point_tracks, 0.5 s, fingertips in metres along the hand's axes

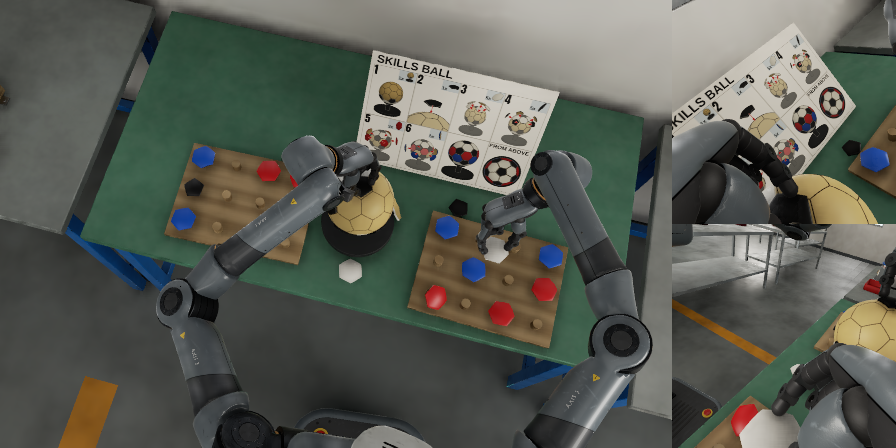R 336 45 1405, -1 69 72, -100 -1 1, 20, tips 16 22 123, 26 72 125, 6 45 65, -13 43 58. L 55 -83 1386, 14 49 86, -65 70 -29, 10, tips 17 -28 123, 25 -66 125, 6 -44 69, -13 -41 61. Base. Camera 2334, 0 -33 -95
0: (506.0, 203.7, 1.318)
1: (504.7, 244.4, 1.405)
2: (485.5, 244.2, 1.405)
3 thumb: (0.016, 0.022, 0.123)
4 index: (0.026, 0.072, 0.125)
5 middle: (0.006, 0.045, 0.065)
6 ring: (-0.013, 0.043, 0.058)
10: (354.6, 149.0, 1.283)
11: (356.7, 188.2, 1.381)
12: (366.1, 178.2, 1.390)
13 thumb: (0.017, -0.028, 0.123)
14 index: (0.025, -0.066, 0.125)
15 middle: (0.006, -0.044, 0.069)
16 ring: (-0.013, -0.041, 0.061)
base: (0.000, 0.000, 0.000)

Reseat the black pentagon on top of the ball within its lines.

0: (506.0, 203.8, 1.318)
1: (501.0, 244.4, 1.405)
2: (489.2, 244.2, 1.405)
3 thumb: (0.017, 0.028, 0.122)
4 index: (0.026, 0.067, 0.124)
5 middle: (0.006, 0.045, 0.064)
6 ring: (-0.014, 0.042, 0.058)
10: (353.8, 147.5, 1.274)
11: (358.0, 184.9, 1.375)
12: (364.3, 178.2, 1.380)
13 thumb: (0.017, -0.031, 0.123)
14 index: (0.025, -0.063, 0.124)
15 middle: (0.006, -0.044, 0.067)
16 ring: (-0.013, -0.041, 0.060)
